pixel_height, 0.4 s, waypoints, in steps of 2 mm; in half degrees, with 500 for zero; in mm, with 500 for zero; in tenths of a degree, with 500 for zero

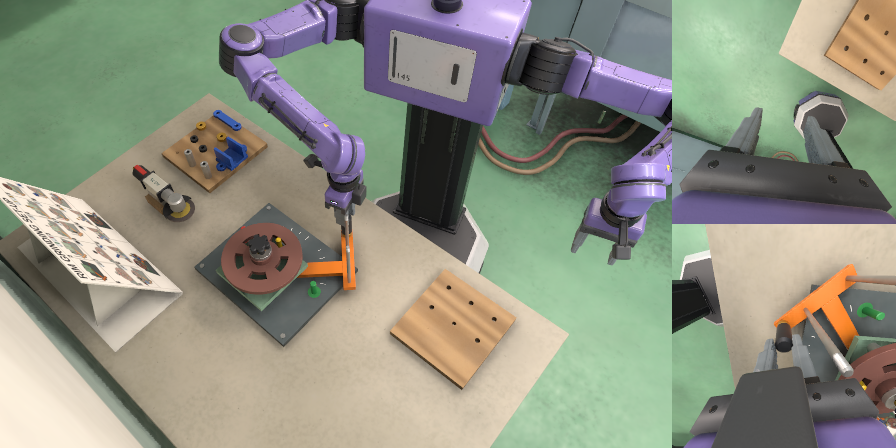R -20 1033 736, 0 100 0, -44 0 -90, 25. L 468 943 574, 0 100 0, -91 0 42, 59. Base. Camera 1965, -3 82 57, 100 4 0

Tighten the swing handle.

R345214466500501500510 L594249511500499500500 B500500500
